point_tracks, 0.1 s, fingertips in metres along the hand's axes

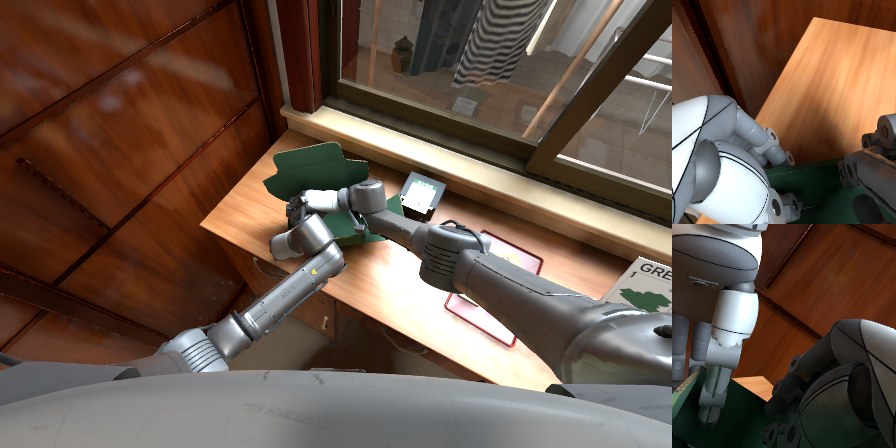R -113 -11 883, -58 42 70, -81 -32 -49, 10, tips 16 38 134, 24 59 134, 6 69 138, -11 64 131. L -126 53 882, 17 5 98, 93 -33 -15, 8, tips 17 -43 133, 25 -65 135, 7 -69 135, -12 -67 131. Base. Head 2 58. Camera 816, 0 -53 -85
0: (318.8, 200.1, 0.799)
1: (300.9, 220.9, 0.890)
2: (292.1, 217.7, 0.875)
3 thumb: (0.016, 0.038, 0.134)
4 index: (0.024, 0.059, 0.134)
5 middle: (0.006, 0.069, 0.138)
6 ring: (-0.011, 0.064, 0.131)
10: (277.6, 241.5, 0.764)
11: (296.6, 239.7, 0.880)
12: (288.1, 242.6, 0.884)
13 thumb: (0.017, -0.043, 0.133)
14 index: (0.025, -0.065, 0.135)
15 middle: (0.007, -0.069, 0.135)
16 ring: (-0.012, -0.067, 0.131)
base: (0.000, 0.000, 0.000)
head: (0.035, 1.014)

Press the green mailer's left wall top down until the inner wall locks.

0: (318.5, 202.5, 0.807)
1: (300.6, 222.8, 0.897)
2: (294.6, 220.7, 0.888)
3 thumb: (0.016, 0.037, 0.135)
4 index: (0.025, 0.063, 0.135)
5 middle: (0.005, 0.054, 0.134)
10: (278.0, 240.9, 0.763)
11: (295.8, 239.4, 0.880)
12: (289.6, 241.6, 0.883)
13 thumb: (0.013, -0.047, 0.132)
14 index: (0.024, -0.056, 0.132)
15 middle: (0.007, -0.067, 0.134)
16 ring: (-0.012, -0.066, 0.131)
